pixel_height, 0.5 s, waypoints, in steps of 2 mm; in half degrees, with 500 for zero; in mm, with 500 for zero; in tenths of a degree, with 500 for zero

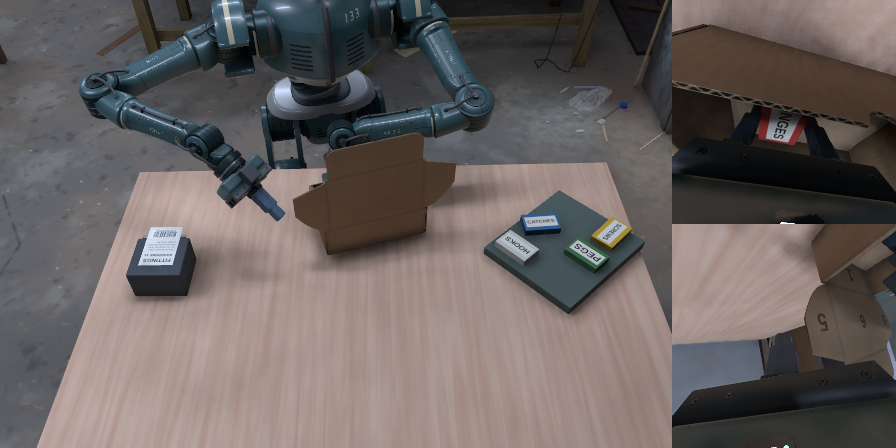R -180 937 937, 67 57 -47, 58 -1 81, 0. L -29 1095 1068, 8 95 -30, 97 0 26, 58. Base. Camera 1896, -5 72 69, 100 6 0

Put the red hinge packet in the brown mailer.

R277213479500500500501 L352217400500500500511 B500500500
